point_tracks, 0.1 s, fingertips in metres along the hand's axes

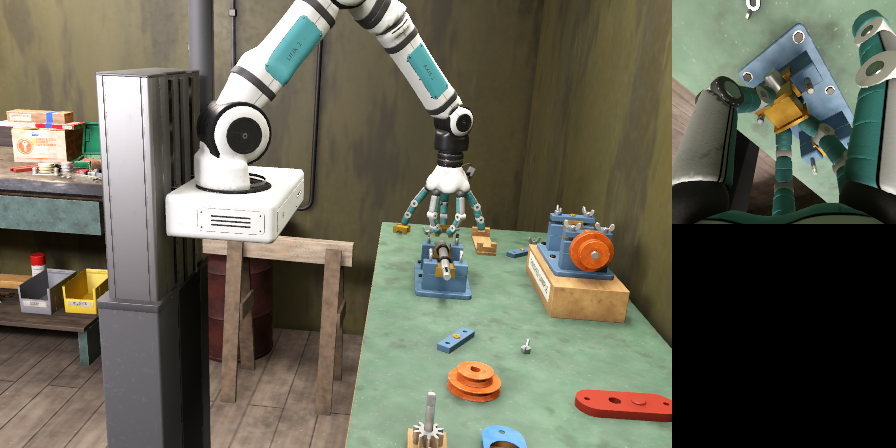R 256 7 1494, -4 96 29, -11 29 -95, 32, tips 0 -26 146, 89 -29 145, 14 19 146, -14 18 146, -91 -30 145. Base. Camera 528, 4 -96 -28
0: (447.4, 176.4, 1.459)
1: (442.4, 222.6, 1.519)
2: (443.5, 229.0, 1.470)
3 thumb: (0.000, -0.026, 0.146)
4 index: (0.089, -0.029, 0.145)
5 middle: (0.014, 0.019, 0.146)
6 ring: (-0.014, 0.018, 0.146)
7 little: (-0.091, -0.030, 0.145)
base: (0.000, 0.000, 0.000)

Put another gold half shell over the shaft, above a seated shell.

0: (447.3, 177.3, 1.459)
1: (442.4, 224.5, 1.511)
2: (443.2, 229.0, 1.476)
3 thumb: (0.000, -0.006, 0.136)
4 index: (0.090, -0.029, 0.145)
5 middle: (0.015, 0.003, 0.140)
6 ring: (-0.016, 0.003, 0.141)
7 little: (-0.092, -0.030, 0.144)
